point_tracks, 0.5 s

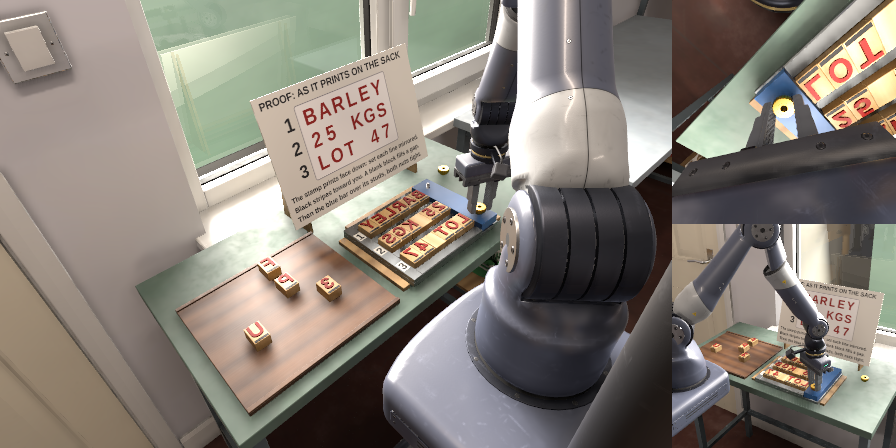R 301 -40 914, 8 77 63, -96 22 -15, 25. Base. Camera 621, -8 -78 -63
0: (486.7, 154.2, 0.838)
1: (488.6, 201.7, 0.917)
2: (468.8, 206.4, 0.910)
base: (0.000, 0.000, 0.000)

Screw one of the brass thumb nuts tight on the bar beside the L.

0: (486.6, 154.2, 0.838)
1: (490.8, 201.1, 0.918)
2: (466.4, 206.9, 0.910)
